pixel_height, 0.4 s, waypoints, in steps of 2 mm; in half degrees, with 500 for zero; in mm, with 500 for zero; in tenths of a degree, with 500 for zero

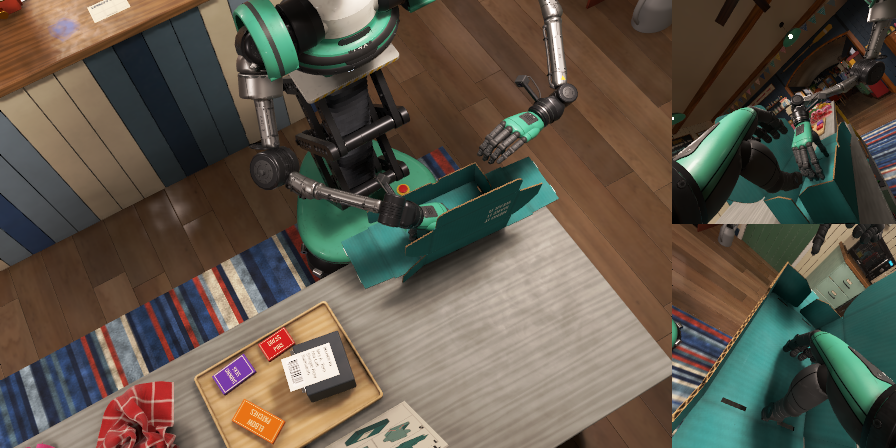R 103 1519 728, 3 100 -5, 93 -1 37, 89, tips 15 -5 124, 21 99 125, 4 99 125, -12 99 122, -28 99 105. L 246 1386 859, -61 63 -49, 50 78 39, 62, tips 15 -8 125, 21 -85 125, 4 -85 125, -12 -85 122, -27 -88 110. Base. Camera 2395, -8 89 44, 100 9 0

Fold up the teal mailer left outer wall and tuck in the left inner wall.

R429231431501500502485t500503500m501496501r500500500l500500500 L494140484494466521500t500500500i500500500m500500500r500500500l500500500
